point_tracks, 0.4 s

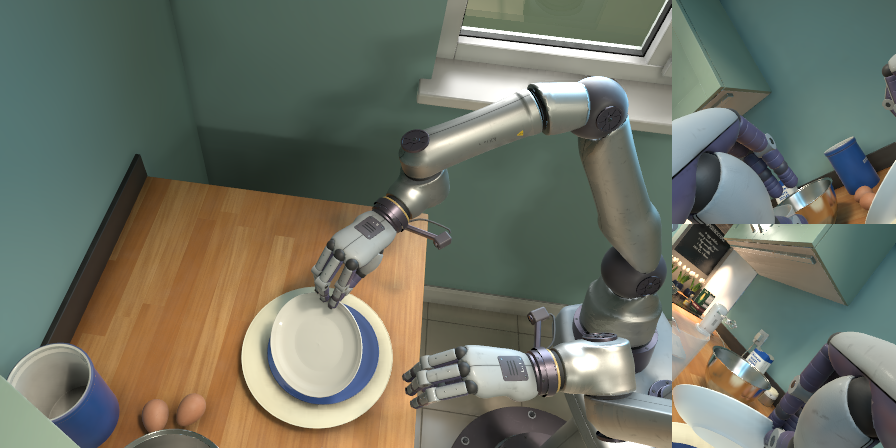R -6 120 925, -47 81 36, -54 6 -84, 0, tips 17 38 135, 22 51 137, 5 55 136, -12 51 134. L 122 226 818, -77 41 49, 62 34 71, 25, tips 17 -31 137, 24 -72 138, 6 -72 138, -14 -73 133. Camera 982, 3 -60 -80
0: (367.7, 238.0, 0.882)
1: (334.5, 296.5, 0.934)
2: (327.7, 298.6, 0.917)
3: (0.017, 0.038, 0.135)
4: (0.022, 0.051, 0.137)
5: (0.005, 0.055, 0.136)
6: (-0.012, 0.051, 0.134)
10: (497.2, 357.2, 0.760)
11: (428.6, 384.2, 0.834)
12: (412.2, 379.8, 0.802)
13: (0.017, -0.031, 0.137)
14: (0.024, -0.072, 0.138)
15: (0.006, -0.072, 0.138)
16: (-0.014, -0.073, 0.133)

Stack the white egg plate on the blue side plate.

0: (368.3, 239.3, 0.889)
1: (335.5, 297.6, 0.940)
2: (328.8, 299.7, 0.923)
3: (0.019, 0.062, 0.126)
4: (0.021, 0.037, 0.131)
5: (0.005, 0.046, 0.130)
10: (497.2, 357.2, 0.760)
11: (428.6, 384.3, 0.834)
12: (412.2, 379.8, 0.802)
13: (0.016, -0.030, 0.137)
15: (0.005, -0.072, 0.138)
